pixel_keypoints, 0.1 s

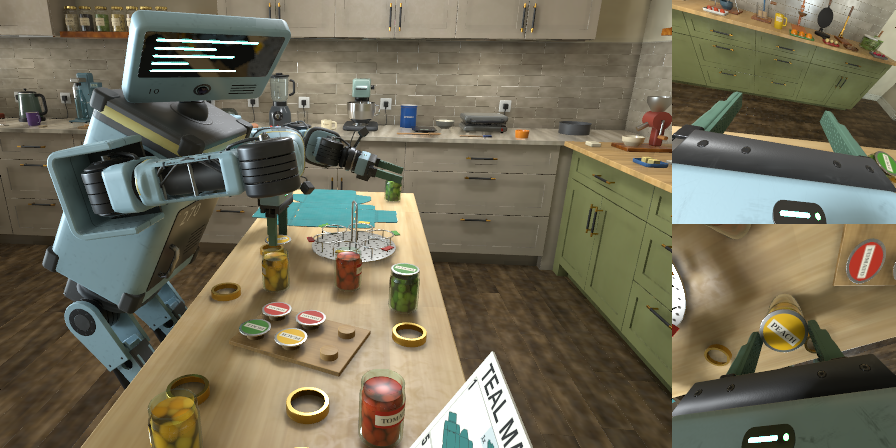R -144 29 1182, -1 95 32, -21 31 -93, 65. L 179 -142 1366, 95 31 -5, -15 32 -94, 110. Base. Camera 553, 1 -95 -32

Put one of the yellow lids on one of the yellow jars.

R437458507444520504434536510 L521406500 B500500500
